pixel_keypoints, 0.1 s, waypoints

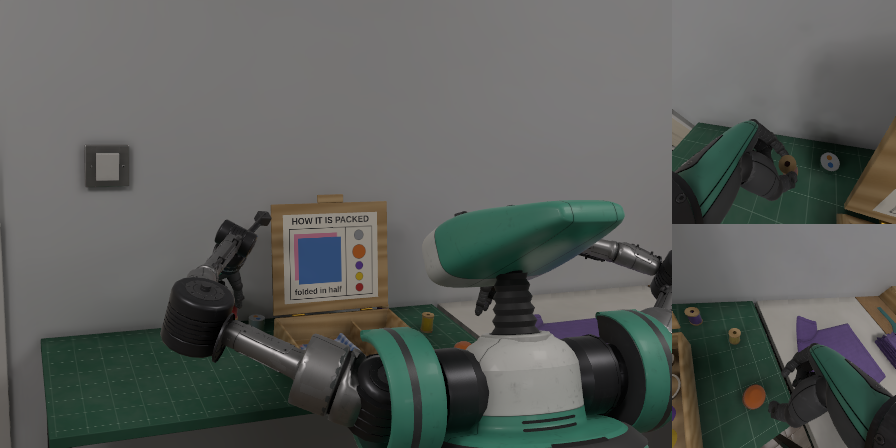R 308 173 1625, -31 93 19, 42 -5 91, 25, tips 15 19 125, 15 75 125, 6 44 74, -10 40 66, -21 39 59. L -222 161 1634, 23 81 54, 82 14 -55, 12, tips 15 -27 124, 15 -64 125, 7 -44 64, -10 -41 57, -22 -41 52. Base. Camera 1502, 8 -96 -28

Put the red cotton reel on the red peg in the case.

R665543499643624502647619498t500500500i500499500m500500500r500500500l500500500 L392544495415616491410613489t501487497i502513496m500499499r499499499l500500500 B500501500
